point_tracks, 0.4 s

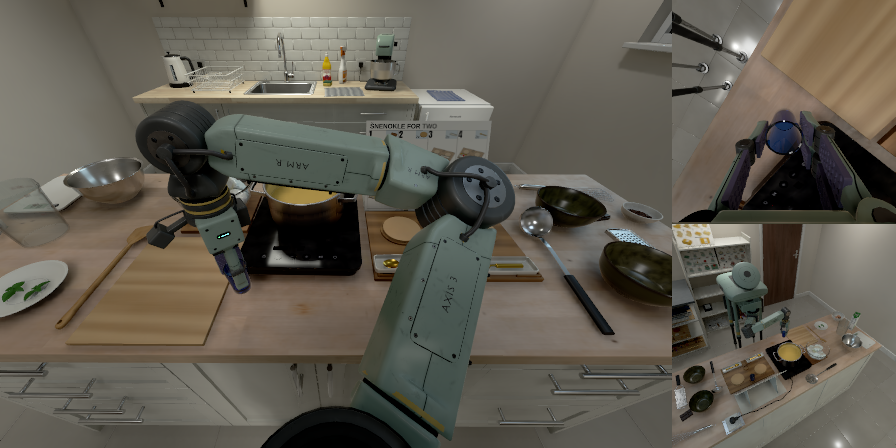R -184 85 448, -1 76 65, -59 -53 61, 39. Base. Head 0 40. Camera 458, 0 -76 -64
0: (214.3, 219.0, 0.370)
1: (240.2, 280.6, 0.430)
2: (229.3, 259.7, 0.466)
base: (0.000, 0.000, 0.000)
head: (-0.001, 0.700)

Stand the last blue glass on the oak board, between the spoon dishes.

0: (284.2, 200.6, 0.381)
1: (299.8, 262.2, 0.442)
2: (286.2, 245.2, 0.474)
